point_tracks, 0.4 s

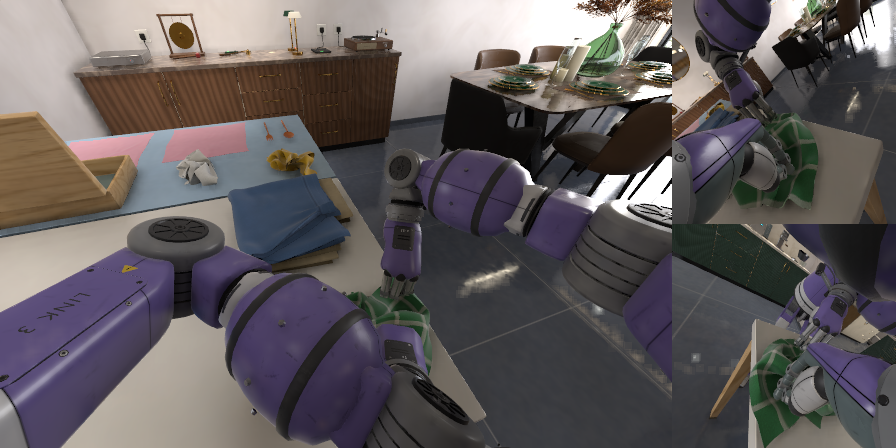R 123 125 501, 0 76 65, -20 64 -74, 0, tips 14 57 116, 22 49 123, 4 51 123, -12 58 122. L 89 227 388, 0 73 69, -17 68 -72, 0, tips 14 -54 118, 22 -51 124, 4 -52 124, -12 -57 121. Base. Head 4 42. Camera 1258, 0 -74 -67
0: (410.7, 243.8, 0.423)
1: (398.8, 283.4, 0.509)
2: (398.6, 292.0, 0.494)
3: (0.014, 0.057, 0.116)
4: (0.022, 0.049, 0.123)
5: (0.004, 0.051, 0.123)
6: (-0.012, 0.058, 0.122)
10: (410.1, 341.8, 0.305)
11: (394.2, 382.4, 0.381)
12: (394.3, 367.7, 0.395)
13: (0.014, -0.054, 0.118)
14: (0.022, -0.051, 0.124)
15: (0.004, -0.052, 0.124)
16: (-0.012, -0.057, 0.121)
base: (0.000, 0.000, 0.000)
head: (0.071, 0.732)

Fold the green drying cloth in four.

0: (411.2, 240.4, 0.426)
1: (399.1, 278.2, 0.516)
2: (398.8, 293.0, 0.489)
3: (0.011, 0.030, 0.121)
4: (0.025, 0.063, 0.128)
5: (0.003, 0.062, 0.125)
6: (-0.012, 0.062, 0.122)
10: (409.8, 345.5, 0.300)
11: (394.3, 390.6, 0.372)
12: (394.5, 364.3, 0.396)
13: (0.013, -0.030, 0.123)
14: (0.024, -0.064, 0.127)
15: (0.003, -0.062, 0.126)
16: (-0.012, -0.062, 0.121)
